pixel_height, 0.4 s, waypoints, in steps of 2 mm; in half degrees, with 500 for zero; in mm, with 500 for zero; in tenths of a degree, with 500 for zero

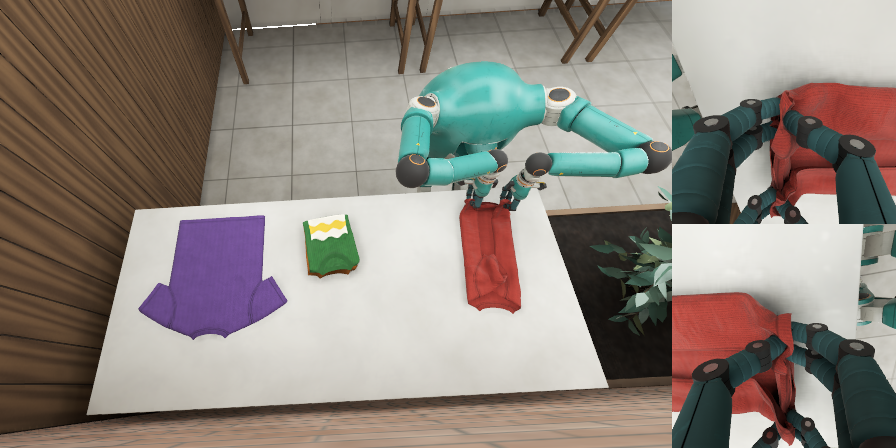R 466 1114 619, 1 100 -5, 8 5 100, 0, tips 0 -6 142, 12 8 145, -12 7 145. L 587 1115 606, -2 100 -4, -8 -4 -100, 0, tips 0 7 143, 12 -8 145, -12 -8 145. Base. Camera 1963, -3 90 43, 100 4 0

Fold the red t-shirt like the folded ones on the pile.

R474201438502500501500t500507498i500495498m500494498 L509203437502500500501t500493497i500505498m500507497 B500500500
